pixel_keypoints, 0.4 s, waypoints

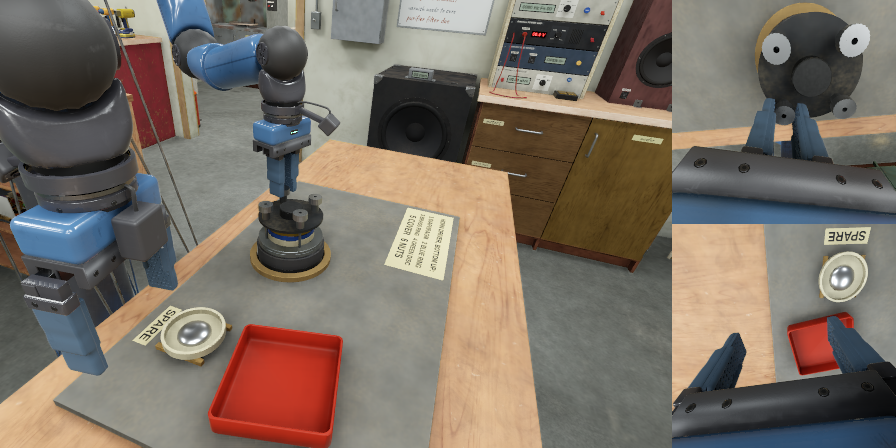R -192 82 337, -7 85 52, 18 -50 85, 94. L -97 -69 671, -7 85 52, -59 38 -71, 23. Base. Camera 1287, 7 -85 -52

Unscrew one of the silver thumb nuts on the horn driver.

R257458500 L446346500446446511446439490 B500500500
